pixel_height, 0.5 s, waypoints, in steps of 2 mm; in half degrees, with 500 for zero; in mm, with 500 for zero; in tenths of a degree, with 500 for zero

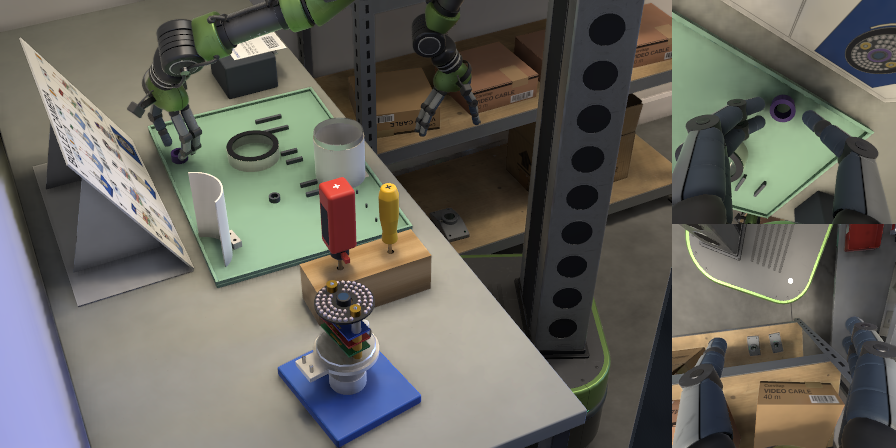R 210 1246 1882, -6 99 -15, -91 -12 -39, 126, tips 0 -75 146, 12 74 147, -12 74 147. L -340 1000 1473, 2 100 -1, -72 3 69, 41, tips 0 29 146, 12 -29 146, -12 -28 146. Base. Camera 1902, -3 63 77, 100 4 0

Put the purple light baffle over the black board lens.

R448123328i500500500m500500500 L177149445500500500501t500500500i500500500m500500500 B500500500
